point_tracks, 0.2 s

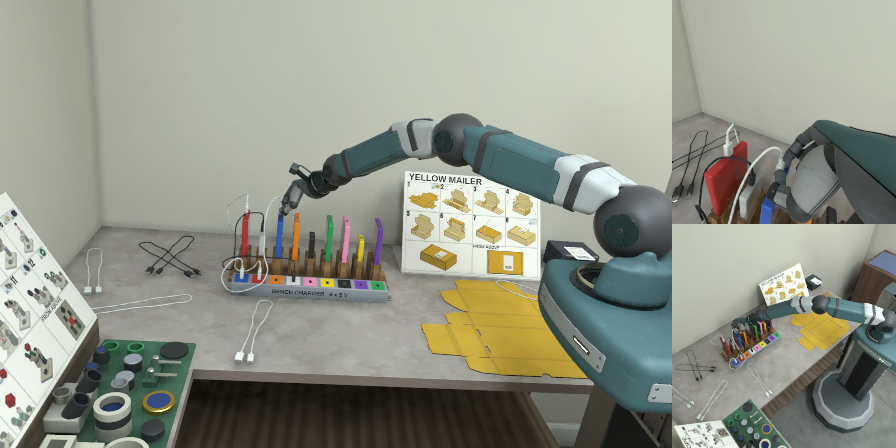R -145 -31 1473, -62 73 27, -9 -42 90, 2, tips 20 34 107, 19 57 109, 7 45 63. Base. Camera 707, 10 -93 -37
0: (307.8, 176.6, 1.440)
1: (279.9, 212.8, 1.463)
2: (279.9, 209.6, 1.483)
3: (0.020, 0.034, 0.107)
4: (0.019, 0.057, 0.109)
5: (0.007, 0.045, 0.063)
base: (0.000, 0.000, 0.000)

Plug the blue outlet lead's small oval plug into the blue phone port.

0: (307.9, 180.4, 1.443)
1: (279.4, 215.9, 1.466)
2: (279.4, 212.9, 1.484)
3: (0.021, 0.060, 0.088)
4: (0.024, 0.033, 0.088)
5: (0.007, 0.045, 0.064)
